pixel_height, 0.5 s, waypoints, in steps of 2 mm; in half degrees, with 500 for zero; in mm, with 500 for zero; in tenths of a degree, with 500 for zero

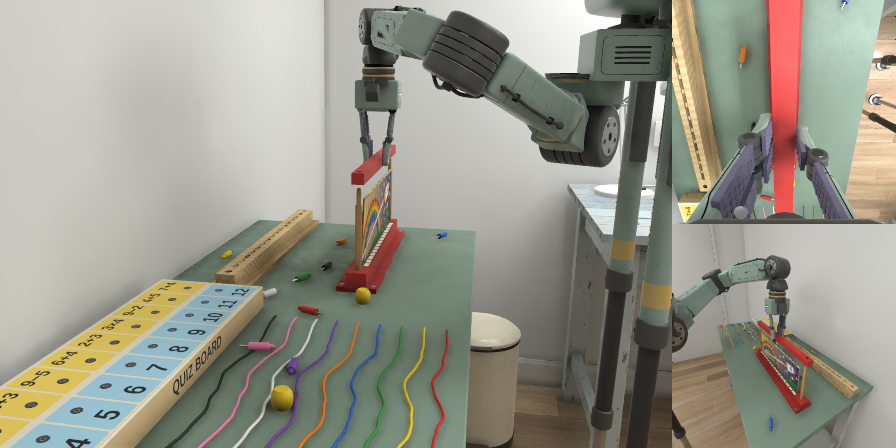R 81 173 1291, 0 100 0, 98 0 -21, 21. Base. Camera 1145, 0 23 97, 100 0 0

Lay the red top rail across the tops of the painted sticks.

R376162479500500500479 B500500500
